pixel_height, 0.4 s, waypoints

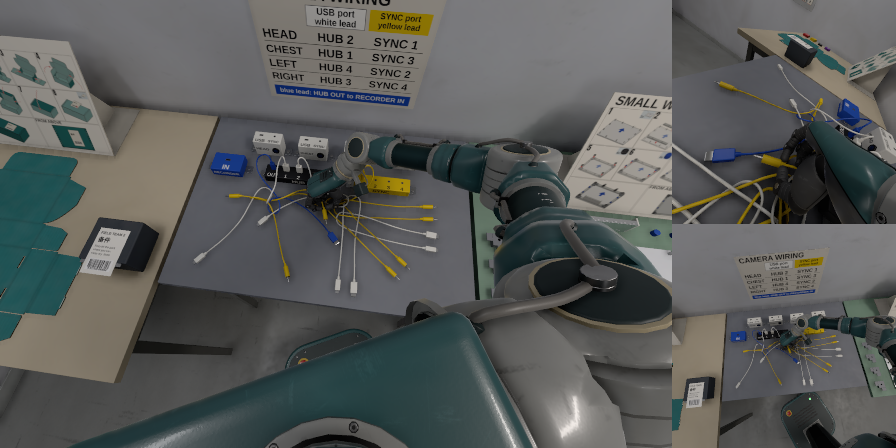R -37 728 375, 0 98 -20, -100 -1 -6, 0, tips 18 34 107, 20 54 109, 7 44 64, -10 41 57, -22 41 52. Base. Head -18 65. Camera 741, 0 91 41, 100 0 0

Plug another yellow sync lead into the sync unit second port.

R321203036499500500499t501509496i501491495m500501499r499501499l500500500 B500500500
